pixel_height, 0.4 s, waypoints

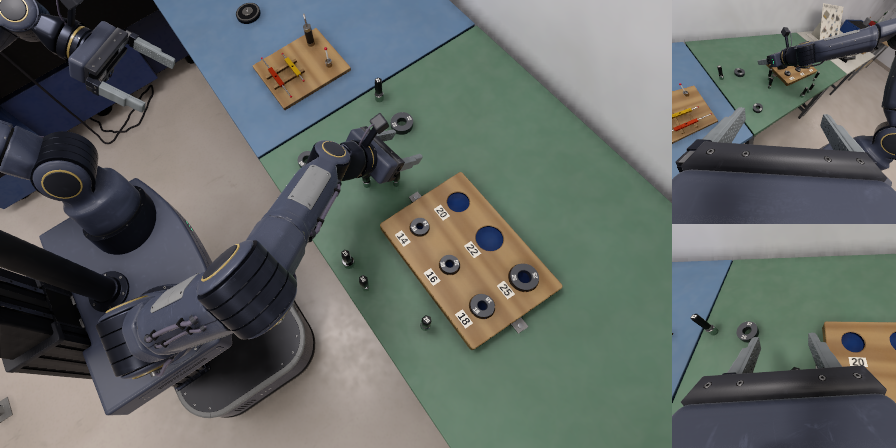R 28 818 493, 61 62 50, 63 0 -78, 69. L -414 615 541, 82 49 -30, -22 -22 -95, 110. Base. Camera 925, -12 92 37, 99 13 0

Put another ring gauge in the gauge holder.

R394113080502484498500 L152081311 B500500500
